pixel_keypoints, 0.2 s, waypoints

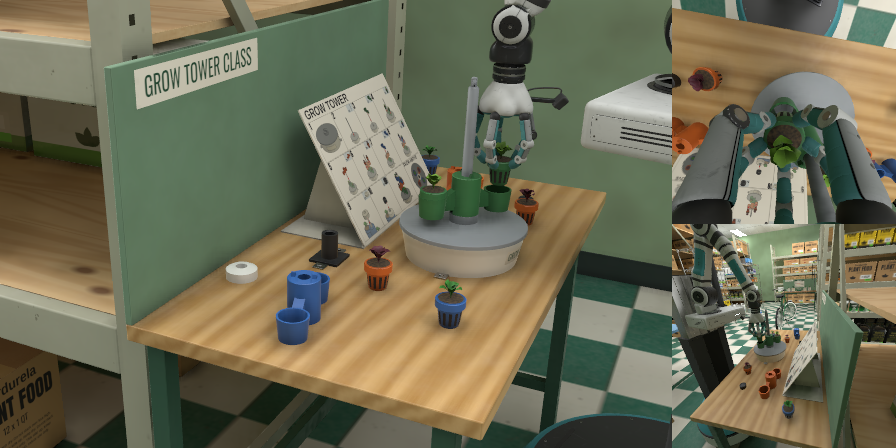R 317 -127 1590, -1 93 37, -94 11 -31, 45, tips 0 -29 146, 29 -9 146, 18 25 147, -18 25 146, -29 -9 146. Base. Camera 655, 2 -93 -37

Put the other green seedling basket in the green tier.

R669310501674400499651404502t500518491i480506490m485480488r516482488l519507490 B500500500
